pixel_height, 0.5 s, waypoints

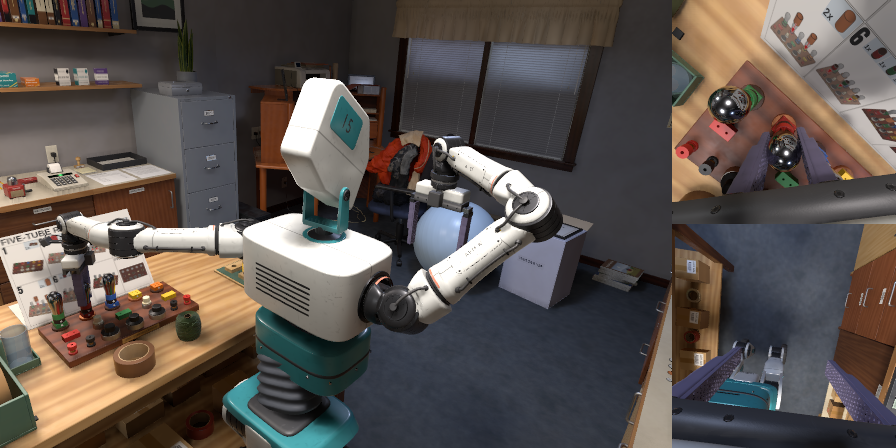R 283 478 1064, 0 100 0, 77 0 -64, 128. L -756 788 1226, -1 100 0, -19 0 98, 40. Base. Camera 884, 2 37 93, 100 -5 0

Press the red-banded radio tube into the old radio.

R433246406 L084300085500499500491 B500500500
